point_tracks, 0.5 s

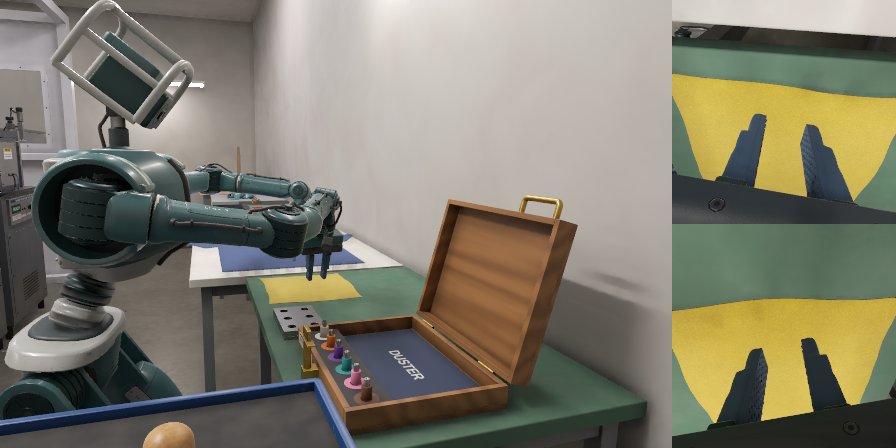R -52 134 1201, -11 92 38, -91 6 -42, 30. L -111 105 1420, 1 99 -10, 99 0 12, 30. Base. Camera 387, 1 -99 -15
0: (320.0, 232.3, 1.156)
1: (324.1, 272.4, 1.212)
2: (306.7, 274.4, 1.191)
10: (299.3, 218.5, 1.432)
11: (307.6, 256.4, 1.423)
12: (291.5, 256.6, 1.417)
base: (0.000, 0.000, 0.000)

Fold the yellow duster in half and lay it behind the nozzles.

0: (319.7, 232.0, 1.163)
1: (324.1, 271.8, 1.220)
2: (306.6, 273.6, 1.201)
